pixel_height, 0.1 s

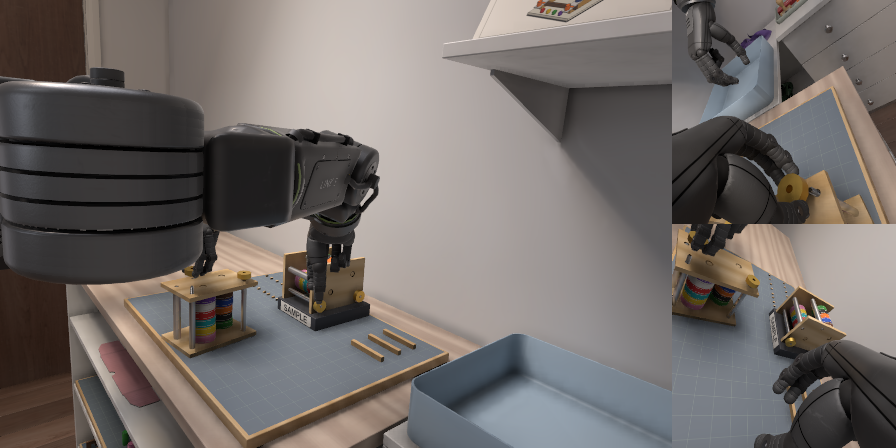R -13 211 591, 0 100 0, -8 0 100, 35, tips 13 15 104, 20 63 105, 5 63 105, -8 34 55, -18 33 50. L -229 233 720, 0 100 1, -87 0 49, 19, tips 13 -23 104, 20 -54 105, 6 -54 105, -8 -35 48, -18 -34 43. Base. Camera 401, 1 20 98, 100 -6 0

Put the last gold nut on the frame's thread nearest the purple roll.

R317287191500500500499t500500500m500500500r500500500l500500500 L190272161499502500485t500491498i499502499m500506497r500499499l500499500
